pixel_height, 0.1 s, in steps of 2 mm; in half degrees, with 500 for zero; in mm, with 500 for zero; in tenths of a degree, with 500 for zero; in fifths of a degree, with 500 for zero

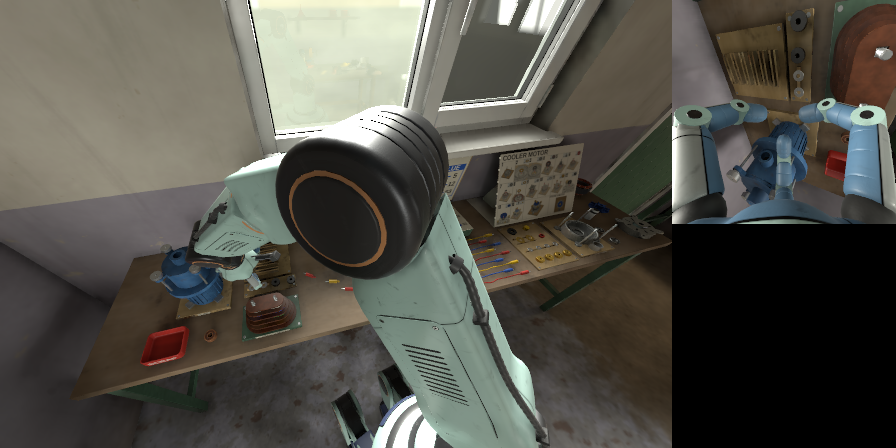R -248 548 354, -10 92 39, -38 33 -87, 39, tips 0 -29 133, 23 13 132, -23 13 132. Base. Head -26 46. Camera 1428, 0 72 70, 100 0 0

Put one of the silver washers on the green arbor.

R250268430489510502498t500496504i498499500m502499499 B500500500
